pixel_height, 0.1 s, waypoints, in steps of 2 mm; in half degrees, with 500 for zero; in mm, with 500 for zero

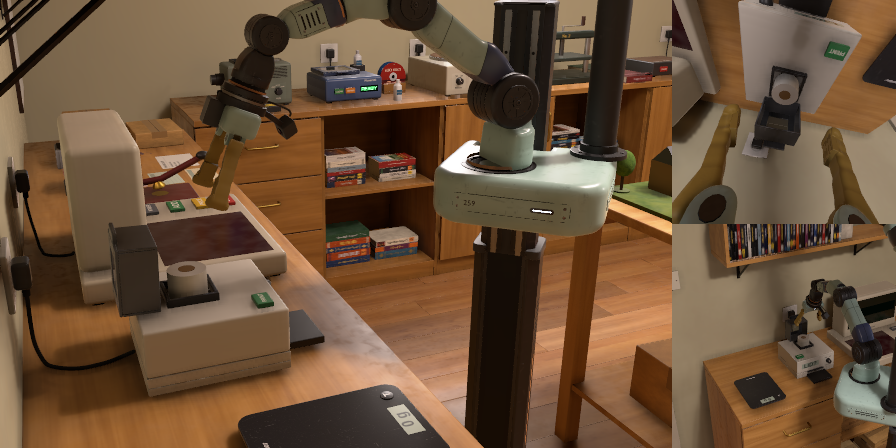R -177 301 992, -37 92 -13, 32 0 -95, 100. Camera 1356, 0 34 94, 100 1 0

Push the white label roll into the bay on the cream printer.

done
